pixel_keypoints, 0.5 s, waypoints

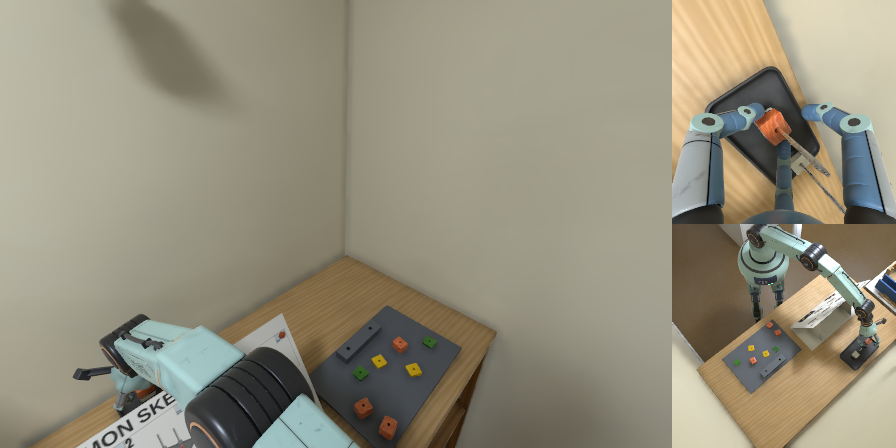R -452 363 715, -38 62 69, 21 -67 72, 51, tips 0 -34 146, 27 16 146, -30 17 147. Base. Camera 738, 0 -88 -47

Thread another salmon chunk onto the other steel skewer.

R294655445287716438306664451t500500500i502501500m500500500
